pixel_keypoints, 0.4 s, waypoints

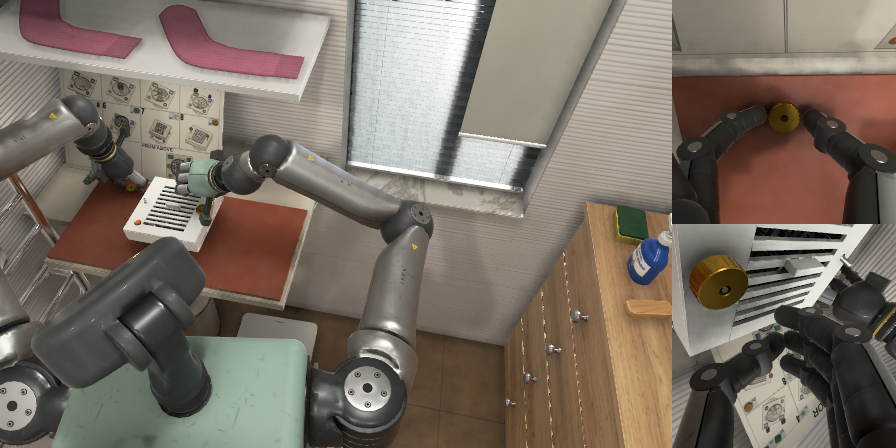R -319 -89 1096, -64 1 77, -76 -14 -63, 0, tips 0 -8 144, 23 2 146, 0 6 147, -23 2 146. L -509 -94 1244, 1 42 91, 96 26 -13, 29, tips 0 24 145, 23 -102 129, 0 -22 147, -23 -102 129. Base. Camera 944, 2 -63 -77

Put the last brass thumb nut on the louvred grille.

R379431500t500502499i500500500m500497498r500500500 L275403500300443501290440499t500495500i500500500m500505500r500500500 B500500500
